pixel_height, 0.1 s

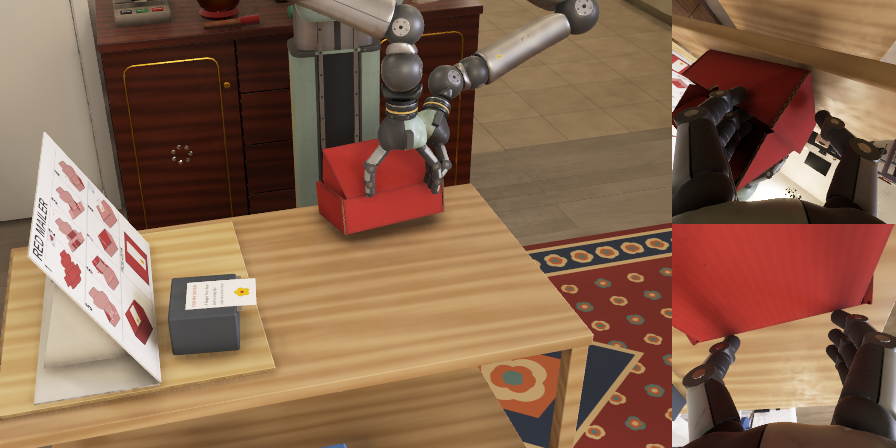R 108 825 1533, 1 100 -3, 98 0 21, 105, tips 0 -63 145, 23 60 146, 0 60 147, -23 60 147. L 144 878 1683, -34 56 -75, 90 43 -9, 72, tips 0 47 145, 23 -48 146, 0 -44 147, -23 -48 147. Base. Camera 934, -1 51 86, 100 2 0

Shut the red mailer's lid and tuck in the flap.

R397179112502499500499t500500500i500500500m500500500r500500500 L414172059500497500498t500500500i500503501m500502500r500503500 B500500500
